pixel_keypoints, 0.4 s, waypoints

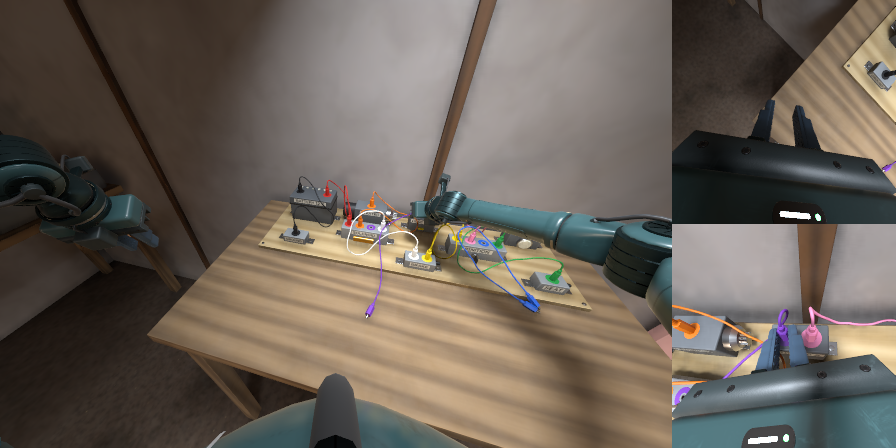R 277 -41 743, 0 0 100, 100 0 0, 13. L -379 36 436, -11 46 88, 96 -17 20, 26. Base. Head 0 38. Camera 507, 0 -79 -61

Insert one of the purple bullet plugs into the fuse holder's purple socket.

R597483515578486513584486513 L256478508320521506294528506 B500500500
